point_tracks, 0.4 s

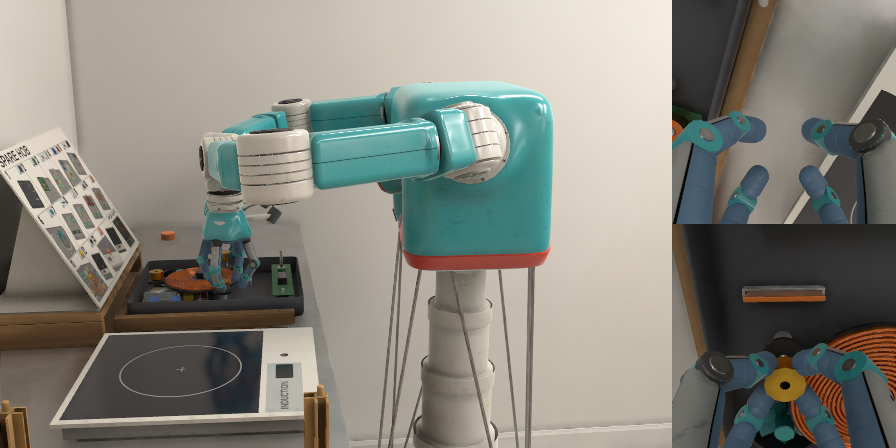R -229 58 1535, 0 97 24, -64 18 -74, 20, tips 0 -15 123, 16 0 122, 0 18 122, -17 0 122. L -184 98 1267, 1 97 24, 95 6 -30, 36, tips 0 25 123, 25 0 123, 0 -25 123, -24 0 123. Base. Camera 1296, 0 -97 -24
0: (222.5, 194.3, 1.506)
1: (232.0, 249.1, 1.549)
2: (217.5, 253.1, 1.520)
3: (0.000, -0.015, 0.123)
4: (0.016, 0.000, 0.122)
5: (0.000, 0.018, 0.122)
6: (-0.017, 0.000, 0.122)
10: (224.6, 211.7, 1.238)
11: (242.8, 281.4, 1.258)
12: (213.0, 278.5, 1.275)
13: (0.000, 0.025, 0.123)
14: (0.025, 0.000, 0.123)
15: (0.000, -0.025, 0.123)
16: (-0.024, 0.000, 0.123)
base: (0.000, 0.000, 0.000)

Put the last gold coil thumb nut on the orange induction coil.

0: (221.6, 195.8, 1.508)
1: (228.7, 251.1, 1.546)
2: (219.5, 253.7, 1.527)
3: (-0.001, 0.002, 0.114)
4: (-0.007, 0.001, 0.108)
5: (-0.003, -0.006, 0.108)
6: (0.007, 0.001, 0.107)
10: (224.6, 211.6, 1.238)
11: (242.8, 281.3, 1.259)
12: (212.8, 278.4, 1.275)
13: (0.000, 0.024, 0.123)
16: (-0.025, 0.000, 0.123)
